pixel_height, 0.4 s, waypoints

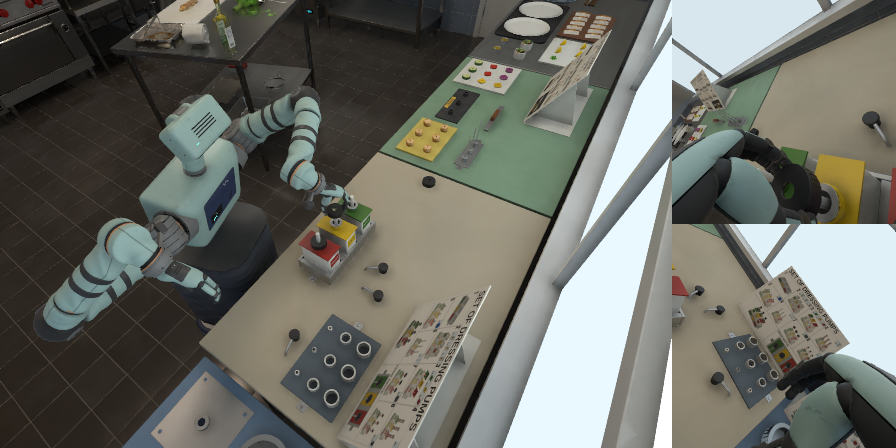R -350 719 411, 0 100 0, 95 0 -33, 57, tips 12 5 104, 20 74 105, 5 74 105. L -58 824 739, -5 100 0, -93 -5 -37, 41, tips 13 -12 105, 20 -65 105, 6 -66 105. Base. Camera 1019, -5 77 64, 100 7 0

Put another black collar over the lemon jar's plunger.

R202292300500500500501t499500501m500500500 L335215168500500501485t502474494i499513497m500514496
